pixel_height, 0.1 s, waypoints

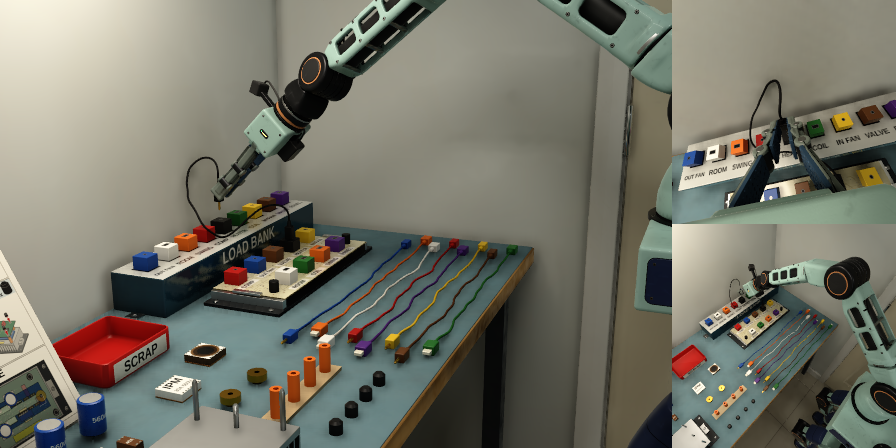R -199 332 1460, -64 71 29, 41 0 91, 13. Base. Camera 479, 0 27 96, 100 1 0

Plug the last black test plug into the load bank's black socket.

R226190140499500500494 B501499500
